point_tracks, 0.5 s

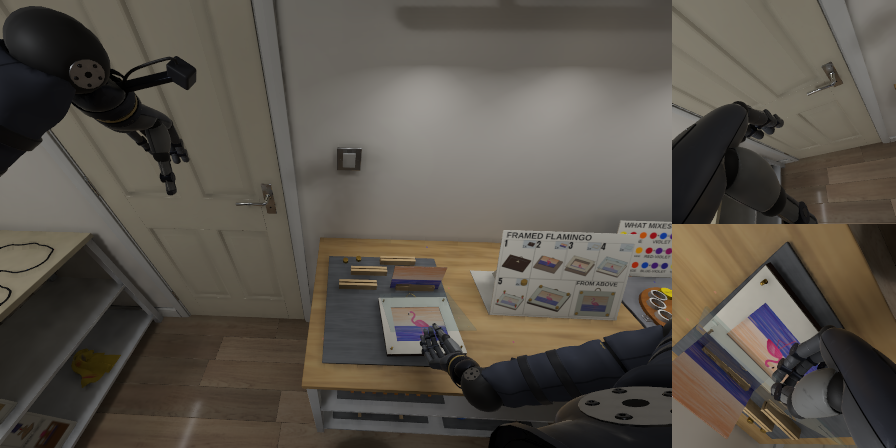R 280 294 705, -16 -54 82, 14 81 56, 0, tips 16 45 123, 21 59 125, 4 57 124, -12 53 121, -28 57 109. L -295 -98 464, 0 75 66, 28 64 -72, 96, tips 15 12 123, 21 -106 124, 4 -106 125, -13 -107 122, -28 -104 102. Base. Camera 816, 0 -75 -66
0: (459.0, 371.8, 0.606)
1: (434.9, 325.7, 0.700)
2: (434.3, 329.8, 0.711)
3: (0.016, 0.045, 0.123)
4: (0.021, 0.059, 0.125)
5: (0.004, 0.057, 0.124)
6: (-0.012, 0.053, 0.121)
7: (-0.028, 0.057, 0.109)
10: (142.3, 100.4, 0.384)
11: (169.5, 186.7, 0.423)
12: (180.4, 156.0, 0.506)
13: (0.015, 0.012, 0.123)
14: (0.021, -0.106, 0.124)
15: (0.004, -0.106, 0.125)
16: (-0.013, -0.107, 0.122)
17: (-0.028, -0.104, 0.102)
base: (0.000, 0.000, 0.000)

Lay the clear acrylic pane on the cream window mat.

0: (456.5, 384.4, 0.622)
1: (434.6, 335.1, 0.704)
2: (433.7, 338.1, 0.717)
3: (0.017, 0.070, 0.110)
4: (0.020, 0.045, 0.119)
5: (0.004, 0.049, 0.121)
6: (-0.012, 0.052, 0.120)
10: (142.2, 100.4, 0.384)
11: (169.4, 186.8, 0.422)
12: (180.3, 156.0, 0.505)
